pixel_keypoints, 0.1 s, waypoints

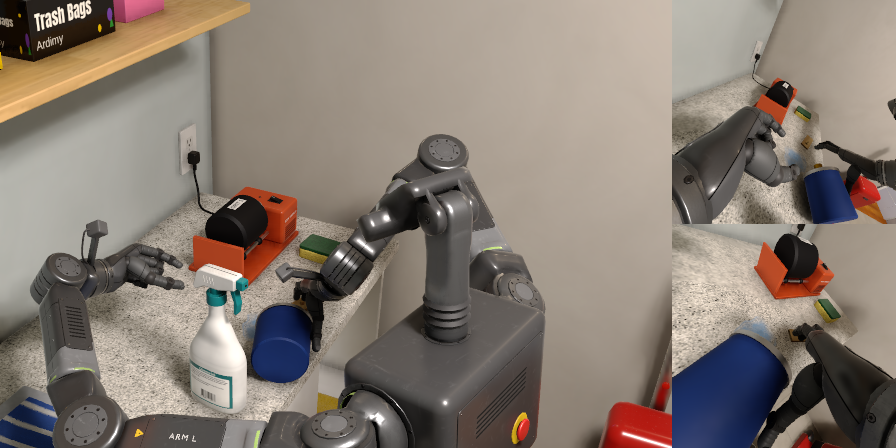R -56 195 1528, -19 88 44, -22 -47 85, 96, tips 15 -36 106, 21 130 107, 4 130 108, -12 130 105, -30 124 85. L -284 88 1432, 87 31 38, 21 48 -85, 33, tips 15 -14 124, 15 -79 125, 7 -44 74, -10 -40 66, -21 -39 60. Base. Camera 1831, 5 -88 -48

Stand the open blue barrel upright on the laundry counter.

R472567497475674497449625491t500500500i500500500m500500500r500500500l500502499 L275543500t500500500i499500500m500500500r500500500l500500500 B500500500
